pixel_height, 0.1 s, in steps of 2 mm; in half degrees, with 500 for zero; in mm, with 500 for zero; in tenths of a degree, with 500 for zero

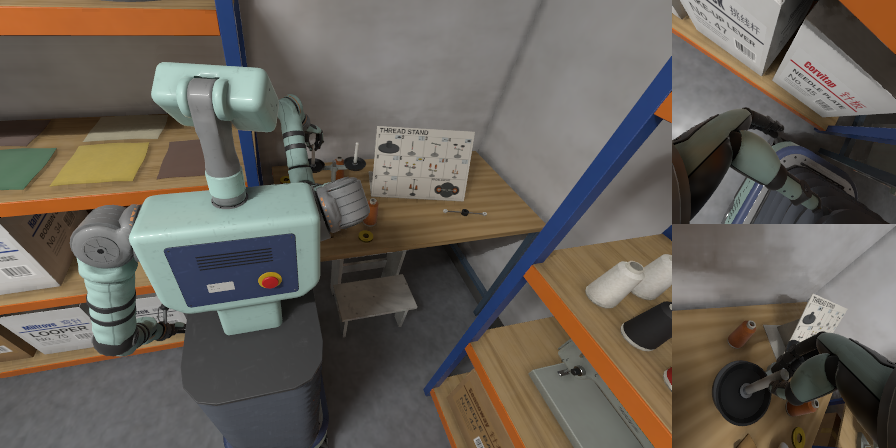R -52 635 1043, 0 100 0, 85 0 52, 5, tips 12 31 104, 20 50 105, 5 47 104. L -472 1152 569, 87 43 25, 49 -81 -32, 81, tips 13 10 103, 18 -89 104, 3 -89 105. Base. Camera 1657, 4 70 71, 100 -6 0

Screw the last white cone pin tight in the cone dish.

R312147511500448501499t500500500i500501500m500500501 L195327252 B500500500
